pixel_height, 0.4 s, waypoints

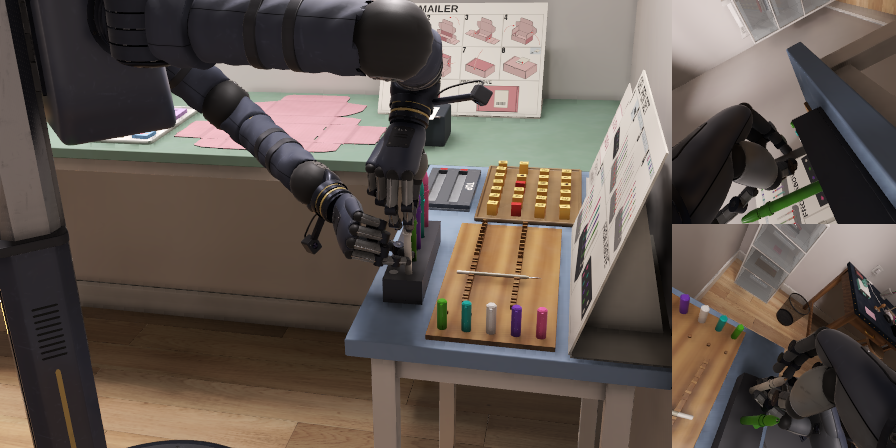R 83 484 1140, 0 100 0, -39 0 -92, 18, tips 15 30 125, 24 63 126, 6 63 125, -10 40 66, -21 39 60. L 78 548 1141, 91 26 -31, 33 0 95, 0, tips 16 -38 124, 16 -57 125, 6 -45 63, -10 -42 56, -22 -41 51. Base. Camera 615, -2 39 92, 100 5 0

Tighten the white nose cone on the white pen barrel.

R406217131500500500483t500509500i500489500m500491500r500500500l500500500 L403255067t504480492i503519491m500500500r500500500l500500500 B500500500
